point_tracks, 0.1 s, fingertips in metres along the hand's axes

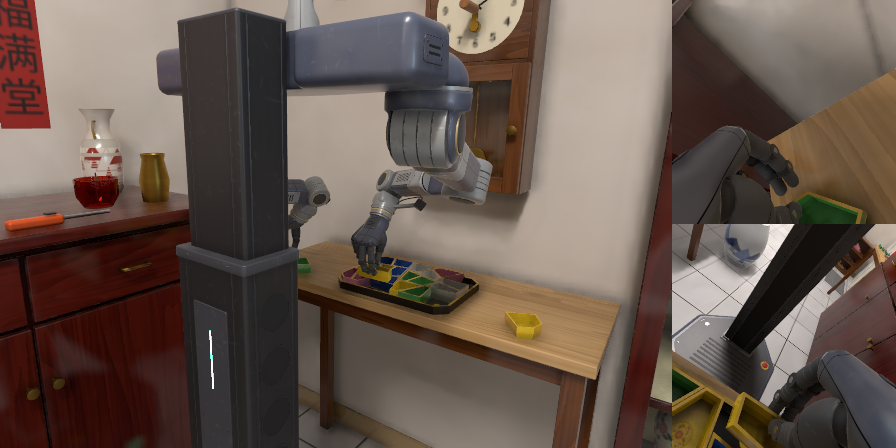R 98 119 1176, 1 97 25, -61 20 -76, 0, tips 15 40 124, 23 54 125, 6 54 125, -10 42 56, -22 42 51. L -150 93 1394, -1 97 22, 88 11 -46, 12, tips 15 -33 125, 24 -60 125, 7 -60 126, -10 -40 66, -22 -39 59. Base. Camera 452, 1 -97 -22
0: (372.9, 224.1, 1.146)
1: (374.5, 267.3, 1.184)
2: (370.3, 269.5, 1.168)
3 thumb: (0.015, 0.040, 0.124)
4 index: (0.023, 0.054, 0.125)
5 middle: (0.006, 0.054, 0.125)
6 ring: (-0.010, 0.042, 0.056)
7 little: (-0.022, 0.042, 0.051)
10: (285.9, 215.2, 1.367)
11: (290.9, 253.7, 1.387)
12: (282.3, 252.2, 1.402)
13 thumb: (0.015, -0.033, 0.125)
14 index: (0.024, -0.060, 0.125)
15 middle: (0.007, -0.060, 0.126)
16 ring: (-0.010, -0.040, 0.066)
17 little: (-0.022, -0.039, 0.059)
base: (0.000, 0.000, 0.000)

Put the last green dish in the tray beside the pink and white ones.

0: (373.5, 226.0, 1.146)
1: (374.6, 269.1, 1.184)
2: (370.5, 271.2, 1.169)
3 thumb: (0.016, 0.054, 0.119)
4 index: (0.022, 0.048, 0.123)
5 middle: (0.005, 0.048, 0.122)
6 ring: (-0.010, 0.043, 0.056)
7 little: (-0.021, 0.041, 0.051)
10: (285.6, 216.2, 1.367)
11: (290.6, 254.7, 1.387)
12: (282.1, 253.2, 1.401)
14 index: (0.024, -0.061, 0.125)
15 middle: (0.007, -0.061, 0.125)
